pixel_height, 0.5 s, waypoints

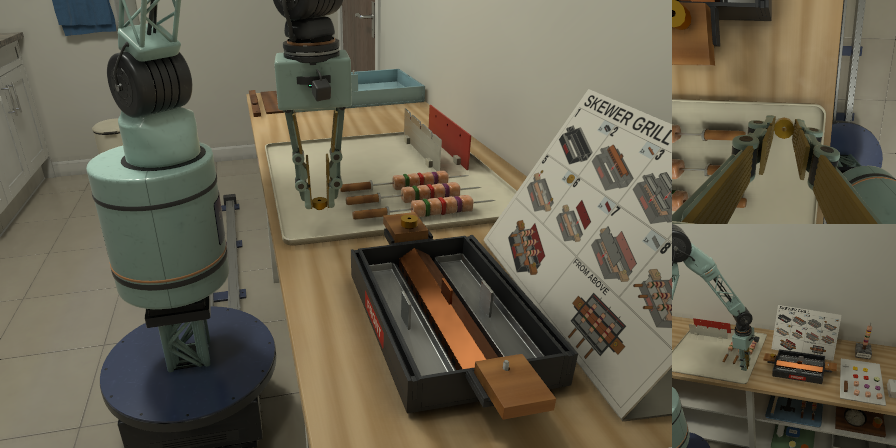R -43 394 901, 0 100 0, -100 0 -7, 27. Base. Camera 482, -1 45 89, 100 3 0

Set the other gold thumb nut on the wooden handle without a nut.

R343200112499420500474 B500500500
